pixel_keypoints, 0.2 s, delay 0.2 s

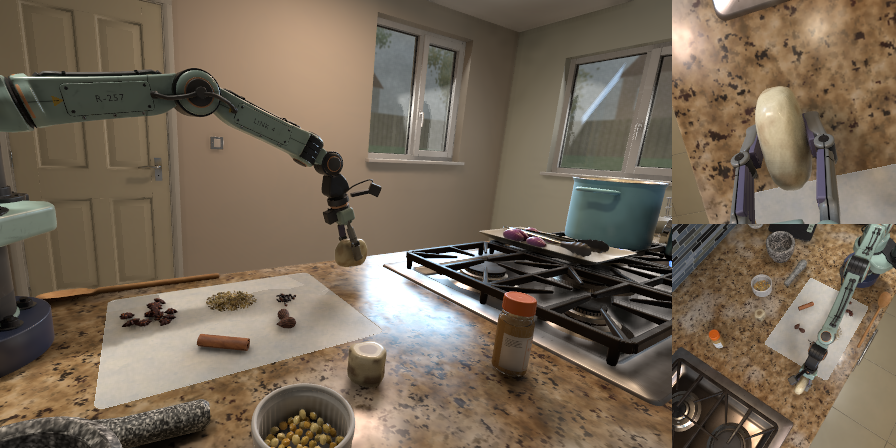R 34 59 767, 25 90 36, 49 21 -85, 32. Camera 282, 5 -98 -21

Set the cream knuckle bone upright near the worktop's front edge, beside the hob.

R499473520507541514518549525
